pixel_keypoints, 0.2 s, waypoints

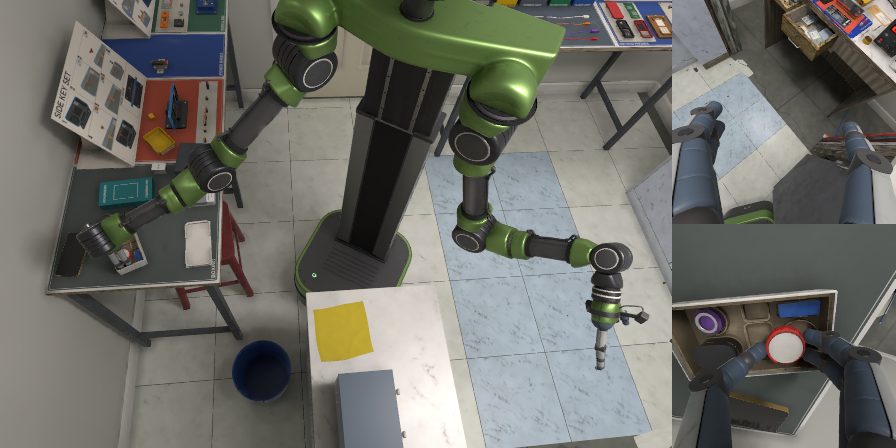R -659 93 1371, -5 48 88, 48 78 -40, 38, tips 0 -27 145, 12 29 147, -12 27 146. L 692 295 1122, 41 76 50, -62 64 -45, 126, tips 0 75 145, 12 -74 147, -12 -74 147. Base. Camera 1332, 6 -46 -89

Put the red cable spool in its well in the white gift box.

R268503508284530503287552490t500498500i500502500m500502500 L766625500761706500781641500 B500500500
